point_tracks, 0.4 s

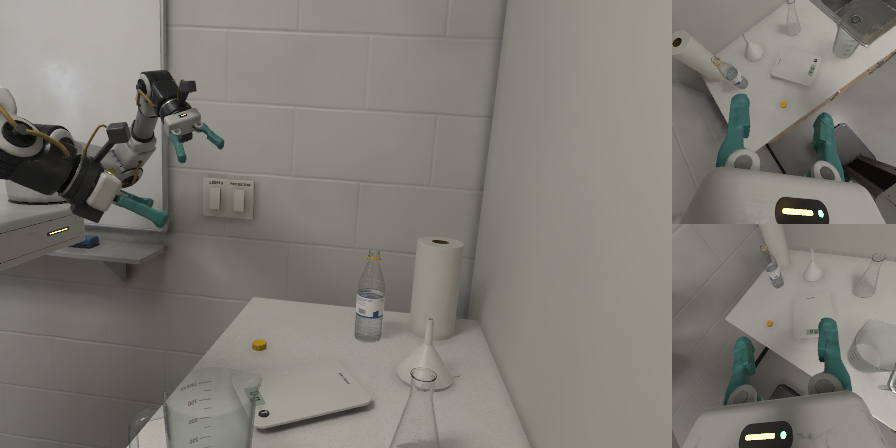R -278 -19 712, 68 39 62, 57 26 -78, 72. L -283 -156 992, 58 77 -28, -77 40 -49, 72. Camera 1402, 6 -98 -21
0: (68.3, 173.5, 0.638)
1: (142.5, 203.2, 0.748)
2: (158.8, 217.6, 0.676)
10: (172.1, 108.2, 1.025)
11: (179.4, 155.6, 0.970)
12: (219.4, 141.3, 1.015)

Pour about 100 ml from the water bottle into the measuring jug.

0: (69.8, 202.1, 0.646)
1: (143.1, 227.2, 0.756)
2: (159.2, 243.9, 0.685)
10: (172.1, 126.2, 1.033)
11: (179.3, 174.3, 0.978)
12: (219.1, 159.2, 1.023)
